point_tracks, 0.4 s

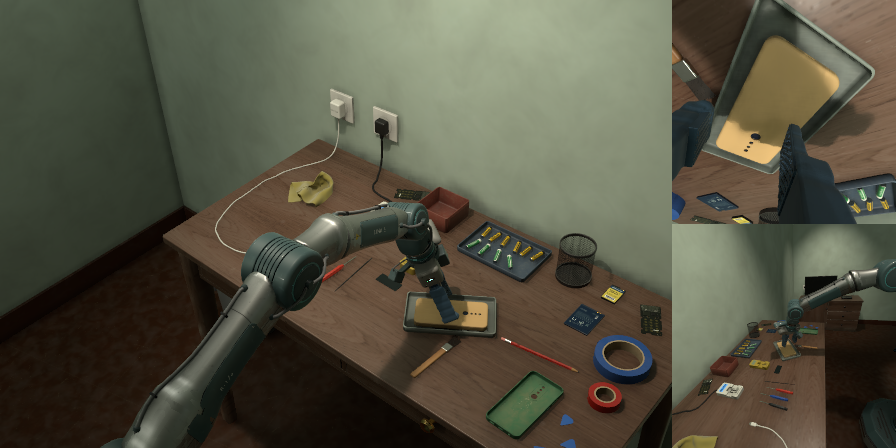R 238 155 1775, 40 65 65, -11 -67 74, 63. Camera 1295, -6 -78 -62
0: (425.0, 259.5, 1.697)
1: (447.1, 307.3, 1.744)
2: (439.4, 279.7, 1.805)

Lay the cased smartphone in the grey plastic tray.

0: (422.7, 270.2, 1.673)
1: (443.2, 310.6, 1.739)
2: (429.2, 291.6, 1.781)
